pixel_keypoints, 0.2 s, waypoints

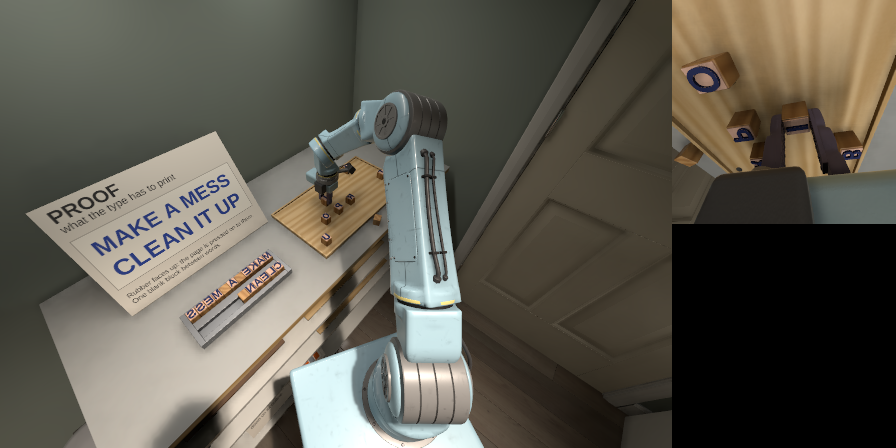R -26 -80 882, 0 66 75, -75 -49 44, 25. Head -18 49. Camera 646, 0 -66 -75

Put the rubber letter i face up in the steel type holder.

R489409471492456480488452468 E501500
